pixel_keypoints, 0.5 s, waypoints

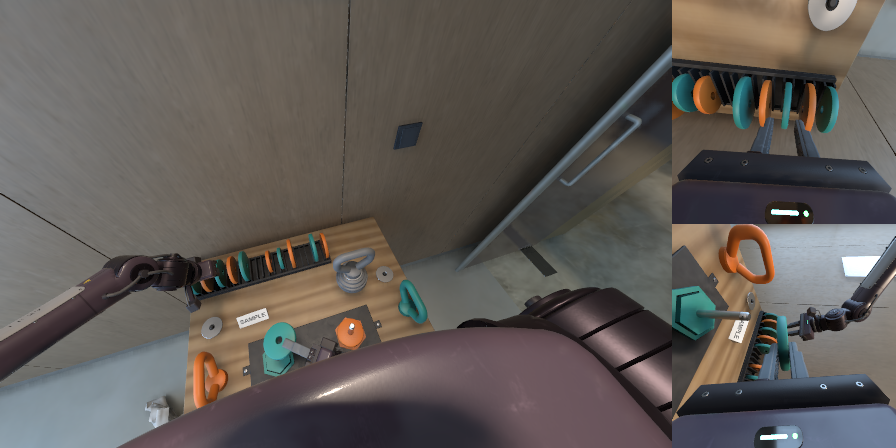R -116 303 562, -92 -19 35, -19 -56 -81, 14. L -408 160 725, -10 22 97, -95 26 -16, 30. Base. Camera 823, 0 -60 -80

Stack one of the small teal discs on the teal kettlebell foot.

R483729583443698543441697565 L355571514366575510382569511 B500500500
